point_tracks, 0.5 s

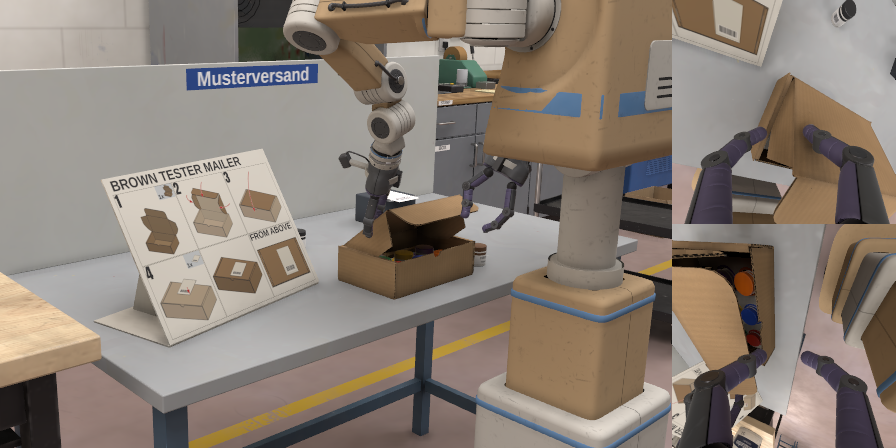R 277 -10 1622, -46 86 21, 64 49 -59, 39, tips 0 -28 146, 0 27 146. L 74 -2 1626, -11 77 63, 33 -57 75, 42, tips 0 30 147, 0 -28 147. Base. Camera 548, 2 -97 -25
0: (507.3, 164.1, 1.597)
1: (465.2, 210.5, 1.639)
2: (487.6, 225.1, 1.605)
3: (0.000, -0.028, 0.146)
4: (0.000, 0.027, 0.146)
10: (381.3, 172.4, 1.551)
11: (377.3, 213.0, 1.650)
12: (368.0, 230.9, 1.603)
13: (0.000, 0.030, 0.147)
14: (0.000, -0.028, 0.147)
base: (0.000, 0.000, 0.000)

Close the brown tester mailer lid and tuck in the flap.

0: (492.8, 170.8, 1.570)
1: (450.3, 217.8, 1.613)
2: (472.6, 232.8, 1.577)
10: (381.4, 172.8, 1.551)
11: (376.1, 215.9, 1.643)
12: (369.3, 228.9, 1.609)
13: (0.000, 0.025, 0.146)
